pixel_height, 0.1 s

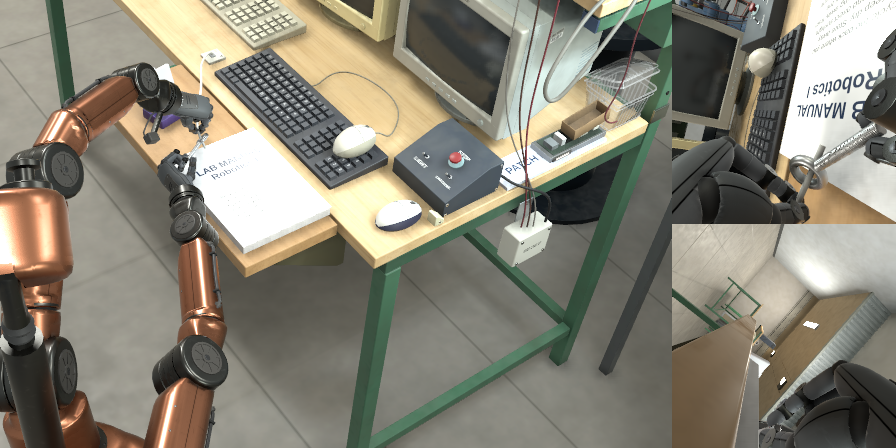R -189 1348 1499, 35 10 93, -91 -20 36, 0, tips 12 31 104, 14 47 105, 6 37 58, -8 34 52. L -176 1346 1589, 1 93 36, -97 10 -24, 0, tips 12 -33 105, 14 -42 105, 5 -38 53, -8 -36 47. Camera 1399, 5 71 70, 100 -8 0

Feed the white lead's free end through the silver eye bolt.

R187157055502503496500t501506499i501496499m500500499r500501498 L198129053500500500500t502484494i503516493m500500500r500501501
